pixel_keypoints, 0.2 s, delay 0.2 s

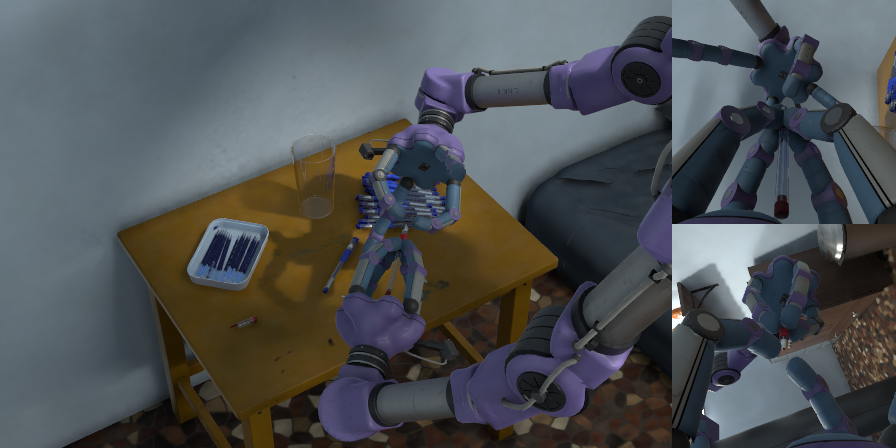R 113 -3 1743, -26 81 -53, 87 44 24, 15, tips 0 -18 163, 146 0 157, 0 17 163, -146 0 157. L 99 42 1714, 27 -81 51, 68 54 49, 3, tips 0 11 178, 10 0 179, 0 -12 178, -12 0 178. Camera 1420, -3 -73 -68

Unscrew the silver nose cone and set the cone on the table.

R584416496557498496579513496t500500499i500500500m500500500r500500500 L543640500567544499559535501t500473480i459501465m501538470r538501469
